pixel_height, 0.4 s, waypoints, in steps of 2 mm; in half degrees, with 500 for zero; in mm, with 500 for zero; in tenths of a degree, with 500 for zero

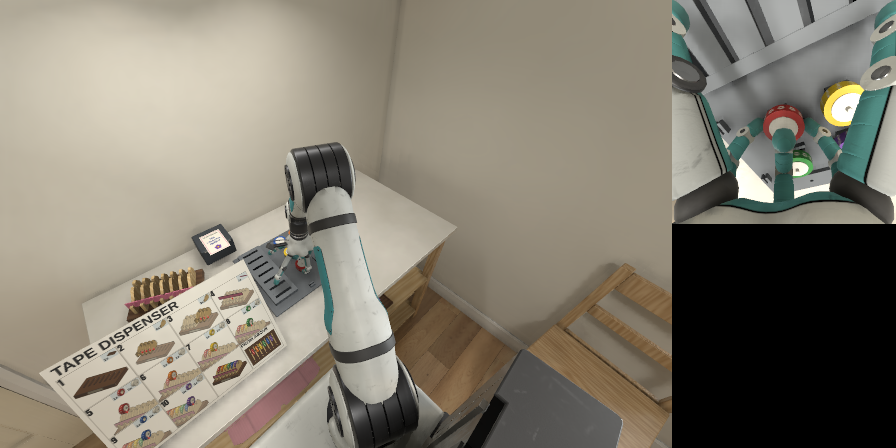R -133 787 637, -7 100 -2, 58 6 82, 98, tips 0 -119 127, 112 -37 129, 20 26 148, 12 -17 93, -31 -11 148. Base. Camera 1599, 0 68 74, 100 0 0

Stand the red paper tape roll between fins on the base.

R298258420500500500485t500501500i500500499m492495497r500500500l507508497
